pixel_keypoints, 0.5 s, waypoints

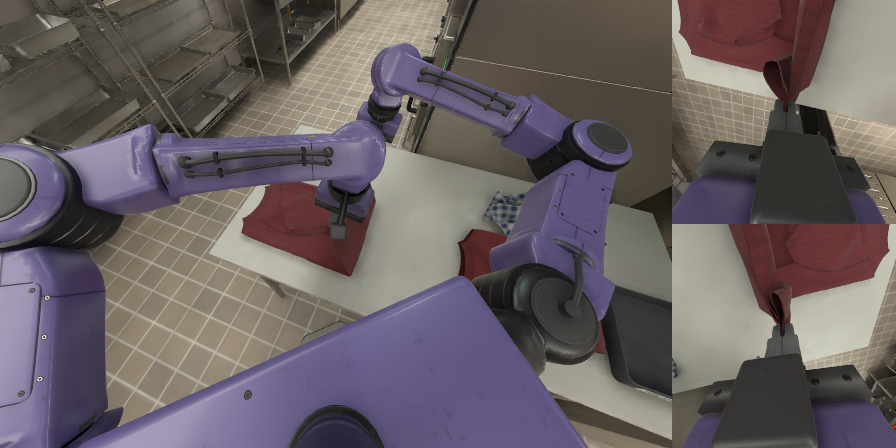R 84 -190 602, -13 46 88, -93 -37 6, 4. L 3 -4 495, -12 45 88, 92 38 -7, 4. Base. Head -22 60. Camera 677, 0 -50 -87

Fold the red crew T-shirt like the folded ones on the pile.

R506324536504386528499384529 L464430547471483535464480536 B500500500 E501500
